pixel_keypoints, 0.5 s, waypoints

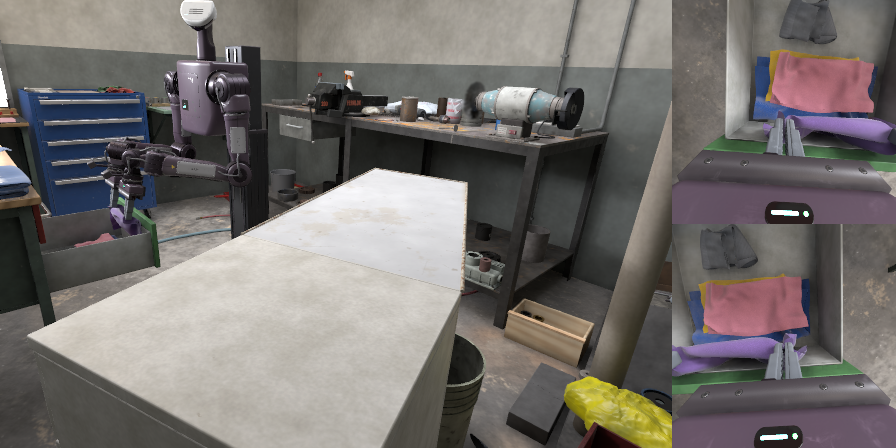R -860 -77 1611, -21 96 19, -67 -28 69, 3. L -747 -29 1495, -21 96 18, -67 -27 69, 4. Base. Camera 1160, 4 -94 -34

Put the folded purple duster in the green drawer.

R245467462248513474248512469 L256485458260533467261535472 B500500500
